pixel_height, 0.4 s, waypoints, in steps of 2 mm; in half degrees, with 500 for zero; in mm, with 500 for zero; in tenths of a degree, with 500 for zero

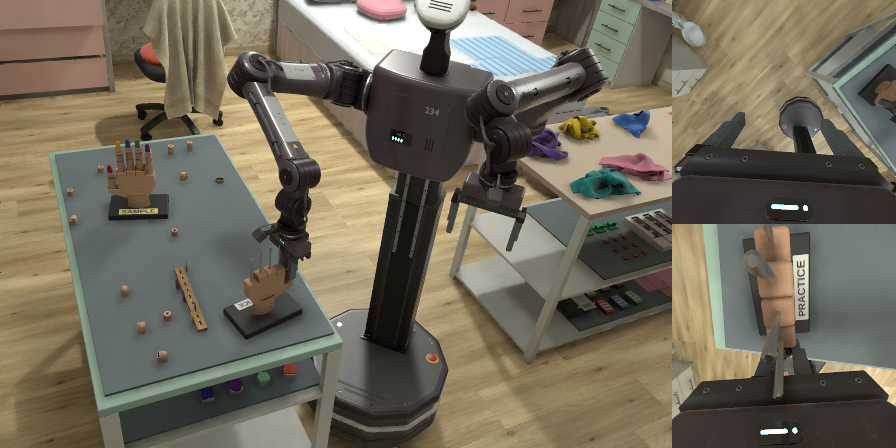R -18 1020 1183, 0 100 0, -62 0 78, 21. L 359 713 982, 0 100 0, -93 0 38, 110. Base. Camera 1978, 6 59 81, 99 -10 0

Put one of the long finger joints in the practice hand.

R287271479500500500513 L479234633 B500500500
